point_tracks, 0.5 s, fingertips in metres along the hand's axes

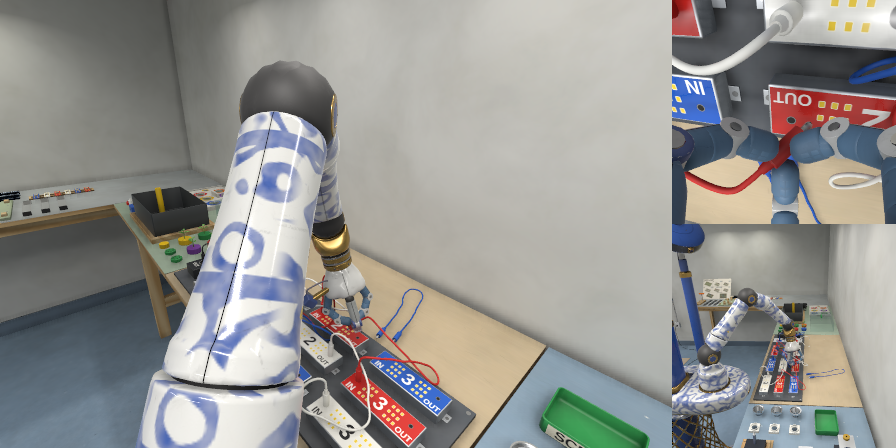R 42 221 708, 25 92 30, -19 -25 95, 11, tips 0 -13 132, 11 7 130, -12 8 131. Base. Camera 538, 1 -93 -37
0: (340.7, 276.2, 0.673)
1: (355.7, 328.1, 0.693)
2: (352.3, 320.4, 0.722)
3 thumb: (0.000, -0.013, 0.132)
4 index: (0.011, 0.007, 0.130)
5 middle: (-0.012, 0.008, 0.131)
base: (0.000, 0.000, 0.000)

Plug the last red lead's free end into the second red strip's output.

0: (322.1, 285.9, 0.696)
1: (358.7, 328.2, 0.697)
2: (357.1, 325.0, 0.717)
3 thumb: (0.000, -0.009, 0.129)
4 index: (0.011, 0.006, 0.130)
5 middle: (-0.007, 0.004, 0.127)
